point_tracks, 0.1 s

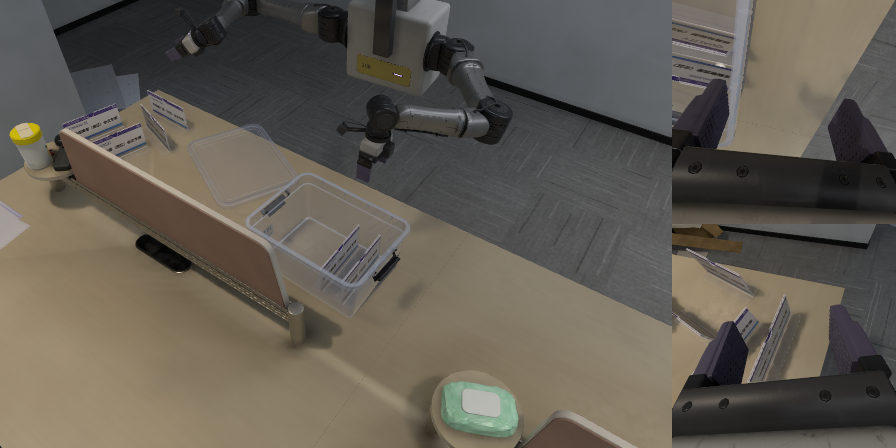R -564 -615 1870, -86 23 46, 18 -70 69, 77. L 101 -161 1477, -10 71 70, 51 -57 65, 94. Base. Camera 1940, 1 -70 -72
0: (200.5, 35.4, 1.814)
1: (170.0, 55.5, 1.836)
2: (180.6, 42.5, 1.903)
10: (377.7, 129.6, 1.393)
11: (380.3, 155.5, 1.514)
12: (361.4, 175.9, 1.440)
base: (0.000, 0.000, 0.000)

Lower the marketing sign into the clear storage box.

0: (193.2, 46.6, 1.815)
1: (165.8, 62.7, 1.860)
2: (175.2, 54.3, 1.903)
10: (377.8, 129.7, 1.393)
11: (380.4, 155.5, 1.514)
12: (361.4, 175.8, 1.440)
